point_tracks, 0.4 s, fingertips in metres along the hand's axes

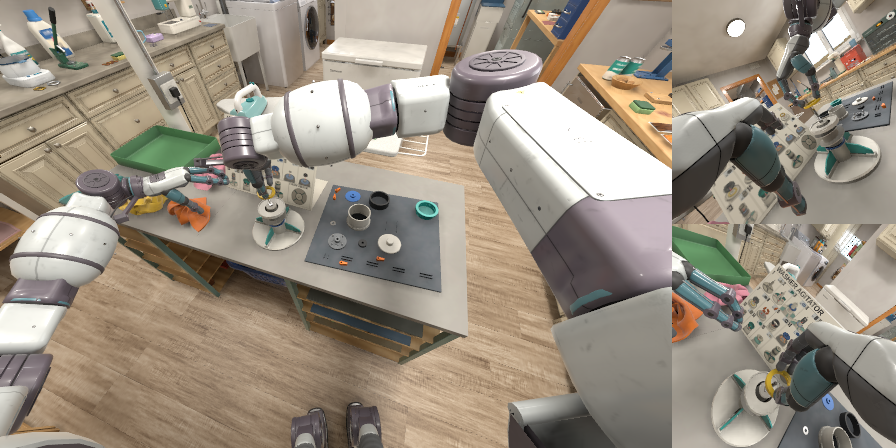R -221 -114 694, 0 61 80, -11 -79 60, 31, tips 20 32 153, 34 81 155, 9 86 154. L -414 -95 740, 52 27 81, -70 67 23, 119, tips 21 14 152, 30 -130 154, 6 -130 154. Base. Head -6 52. Camera 702, 0 -61 -79
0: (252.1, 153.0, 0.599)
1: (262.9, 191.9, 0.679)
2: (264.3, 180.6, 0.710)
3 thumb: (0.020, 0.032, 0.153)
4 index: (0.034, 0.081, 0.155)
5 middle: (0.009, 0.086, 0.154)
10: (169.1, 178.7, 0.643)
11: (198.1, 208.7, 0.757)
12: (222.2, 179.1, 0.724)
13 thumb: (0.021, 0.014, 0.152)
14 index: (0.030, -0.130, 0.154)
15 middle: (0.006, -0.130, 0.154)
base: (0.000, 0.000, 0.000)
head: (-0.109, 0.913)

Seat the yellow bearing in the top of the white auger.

0: (252.7, 154.3, 0.602)
1: (263.5, 191.1, 0.687)
2: (264.4, 183.1, 0.709)
3 thumb: (0.023, 0.057, 0.146)
4 index: (0.032, 0.069, 0.151)
5 middle: (0.009, 0.076, 0.151)
10: (169.3, 178.8, 0.643)
11: (198.2, 208.7, 0.757)
12: (222.3, 179.2, 0.724)
